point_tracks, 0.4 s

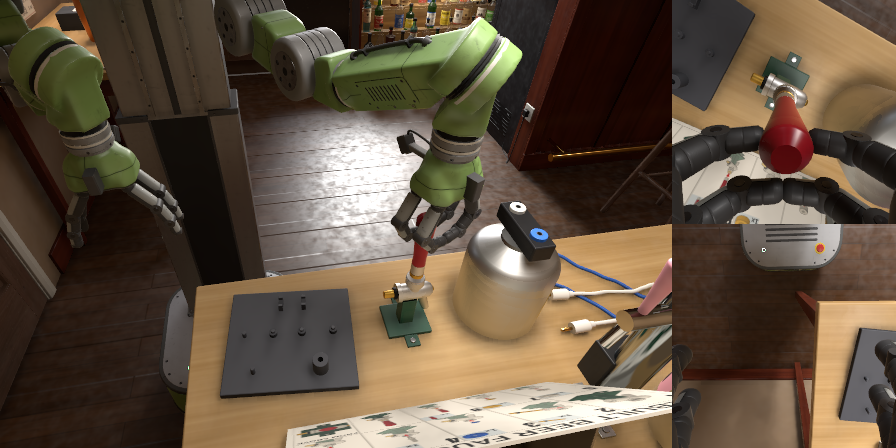R -332 4 663, 0 74 67, 98 -13 15, 126, tips 18 -74 147, 18 74 147, -18 74 147, -18 -74 147. L 142 22 605, -1 74 67, 82 -38 43, 23, tips 18 20 131, 18 -19 131, -18 -7 127, -18 6 127. Base. Camera 644, 0 -74 -67
0: (99.2, 162.3, 0.582)
1: (78.5, 231.3, 0.652)
2: (174.9, 219.5, 0.673)
3: (0.018, -0.074, 0.147)
4: (0.018, 0.074, 0.147)
5: (-0.018, 0.074, 0.147)
6: (-0.018, -0.074, 0.147)
10: (448.0, 169.9, 0.525)
11: (442.8, 232.0, 0.615)
12: (421.5, 243.7, 0.596)
13: (0.018, 0.020, 0.131)
14: (0.018, -0.019, 0.131)
15: (-0.018, -0.007, 0.127)
16: (-0.018, 0.006, 0.127)
base: (0.000, 0.000, 0.000)

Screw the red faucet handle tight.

0: (99.2, 162.1, 0.582)
1: (78.6, 231.1, 0.652)
2: (174.9, 219.3, 0.674)
10: (435.6, 171.2, 0.524)
11: (431.7, 240.9, 0.602)
12: (412.1, 237.1, 0.607)
13: (0.018, 0.010, 0.126)
14: (0.018, -0.002, 0.122)
15: (-0.018, -0.001, 0.124)
16: (-0.018, 0.001, 0.124)
